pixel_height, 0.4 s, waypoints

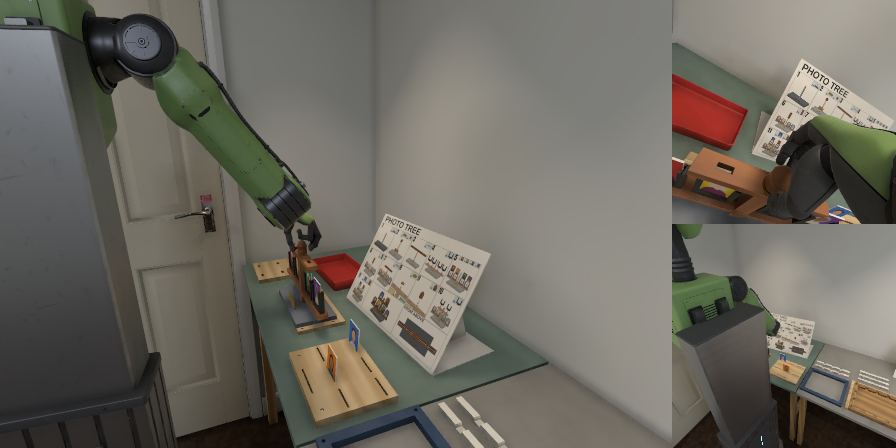R -112 355 1000, 0 100 -1, 99 0 15, 36, tips 15 21 125, 24 73 125, 6 72 125, -10 41 64. Base. Camera 558, -1 28 96, 100 3 0

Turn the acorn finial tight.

R301245203483443492499t500500500i500500500m500500500r500499502 B500500500
